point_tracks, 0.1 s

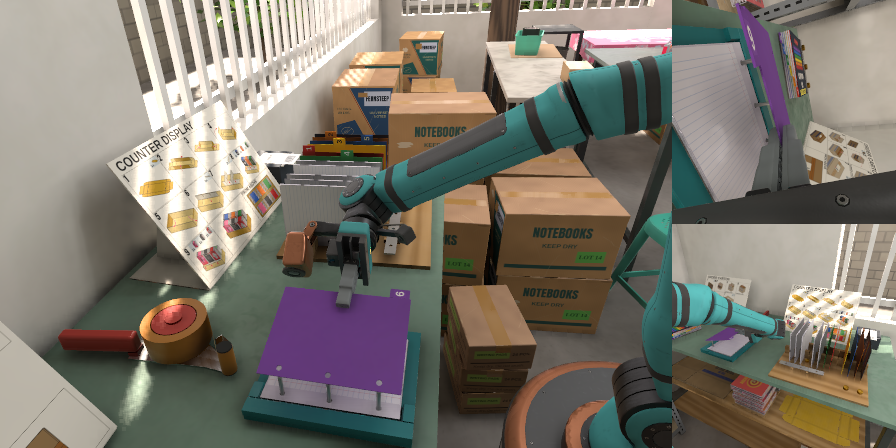R 13 120 677, -20 72 -67, -11 -69 -71, 1. Base. Camera 1369, -5 -86 -51
0: (356.5, 242.6, 0.757)
1: (343.9, 304.6, 0.684)
2: (342.5, 296.9, 0.670)
base: (0.000, 0.000, 0.000)

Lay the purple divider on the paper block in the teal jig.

0: (356.4, 243.3, 0.758)
1: (343.7, 304.9, 0.685)
2: (342.4, 297.5, 0.670)
